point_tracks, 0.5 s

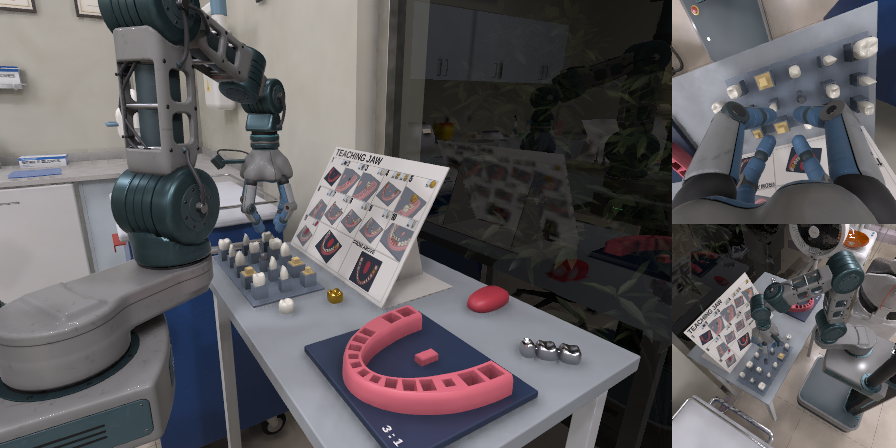R -147 -4 873, 0 96 29, 53 -24 81, 38, tips 0 -27 158, 30 0 158, 0 30 158, -30 0 158. Base. Camera 383, 0 -96 -30
0: (265.1, 166.2, 0.839)
1: (258.7, 224.3, 0.850)
2: (276.3, 218.1, 0.897)
3: (0.000, -0.027, 0.158)
4: (0.030, 0.000, 0.158)
5: (0.000, 0.030, 0.158)
6: (-0.030, 0.000, 0.158)
base: (0.000, 0.000, 0.000)

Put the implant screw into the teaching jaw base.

0: (258.8, 177.3, 0.870)
1: (257.4, 231.1, 0.896)
2: (266.1, 228.3, 0.915)
3: (0.000, -0.018, 0.154)
4: (0.015, 0.000, 0.152)
5: (0.000, 0.015, 0.152)
6: (-0.015, 0.000, 0.152)
